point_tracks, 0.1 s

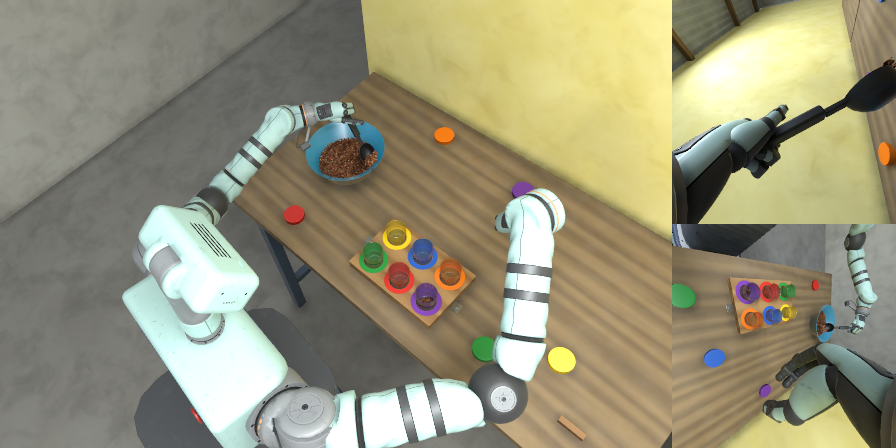R 372 13 1088, 69 17 70, -68 -16 71, 26, tips 13 20 104, 17 59 105, 4 59 105. L 54 -307 1484, 73 -24 64, -64 10 77, 0, tips 55 -81 67, 19 -34 51, 4 -36 46. Base. Camera 1292, -13 -54 -83
0: (495.2, 219.0, 1.004)
1: (536.5, 231.7, 1.072)
2: (514.5, 227.5, 1.105)
3: (0.013, 0.020, 0.104)
4: (0.017, 0.059, 0.105)
5: (0.004, 0.059, 0.105)
10: (321.6, 113.1, 1.407)
11: (352.7, 108.8, 1.491)
12: (357.7, 106.9, 1.476)
13: (0.055, -0.081, 0.067)
14: (0.019, -0.034, 0.051)
15: (0.004, -0.036, 0.046)
base: (0.000, 0.000, 0.000)

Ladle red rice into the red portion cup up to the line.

0: (495.4, 219.2, 1.004)
1: (536.6, 231.8, 1.072)
2: (514.8, 227.7, 1.105)
3: (0.012, 0.020, 0.105)
10: (330.2, 125.0, 1.392)
11: (366.4, 124.3, 1.465)
12: (370.8, 122.7, 1.448)
13: (0.054, -0.080, 0.067)
14: (0.020, -0.036, 0.048)
15: (0.004, -0.039, 0.044)
